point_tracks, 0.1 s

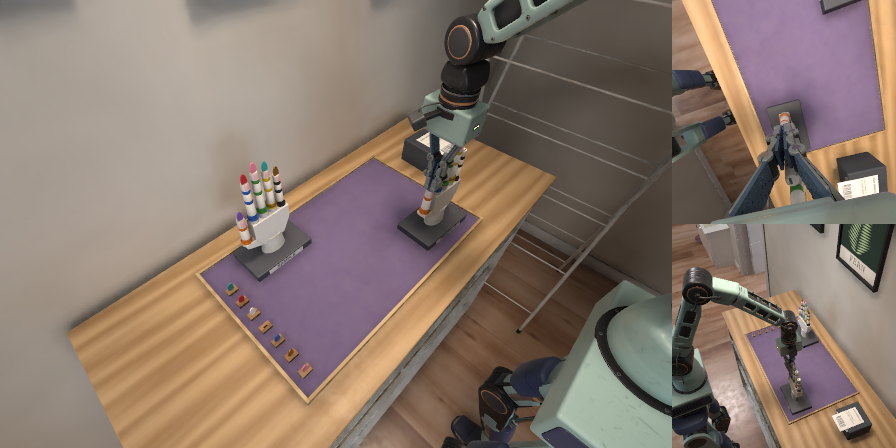R 206 -90 707, 0 66 75, -67 -56 49, 1. Base. Camera 658, 0 -66 -75
0: (447.0, 130.8, 0.617)
1: (436.6, 182.7, 0.702)
2: (428.5, 177.7, 0.712)
base: (0.000, 0.000, 0.000)

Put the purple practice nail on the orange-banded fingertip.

0: (446.9, 131.2, 0.618)
1: (439.4, 184.8, 0.699)
2: (425.6, 176.4, 0.716)
